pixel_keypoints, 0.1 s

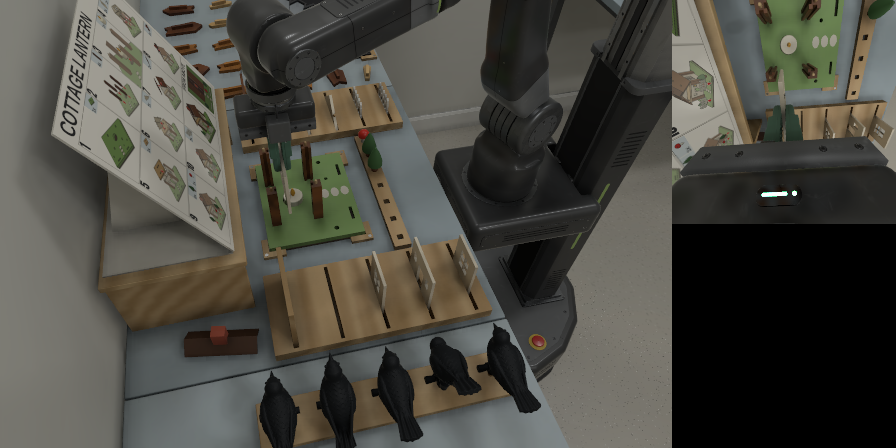R -86 -99 813, 2 64 77, 98 -18 13, 4. Base. Camera 763, -2 -63 -77

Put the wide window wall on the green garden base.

R423285540427378537439376536 B500500500
